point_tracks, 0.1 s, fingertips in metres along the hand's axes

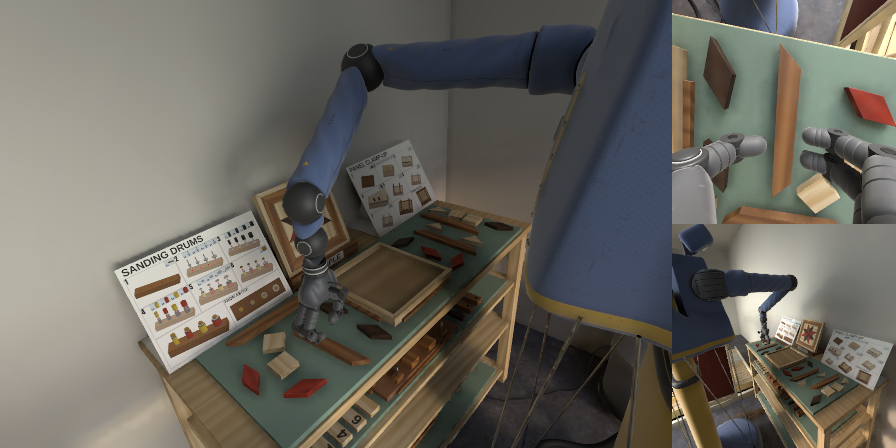R -29 270 1011, 10 88 46, -61 42 -67, 39, tips 0 -32 159, 15 30 160, -15 30 160. Camera 773, -10 -88 -46
0: (318.0, 290.5, 0.955)
1: (330.8, 321.3, 1.030)
2: (316.4, 335.1, 0.991)
3 thumb: (0.000, -0.032, 0.159)
4 index: (0.015, 0.030, 0.160)
5 middle: (-0.015, 0.030, 0.160)

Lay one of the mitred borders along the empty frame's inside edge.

0: (317.9, 293.0, 0.959)
1: (330.8, 323.6, 1.034)
2: (316.2, 337.3, 0.994)
3 thumb: (0.000, -0.031, 0.159)
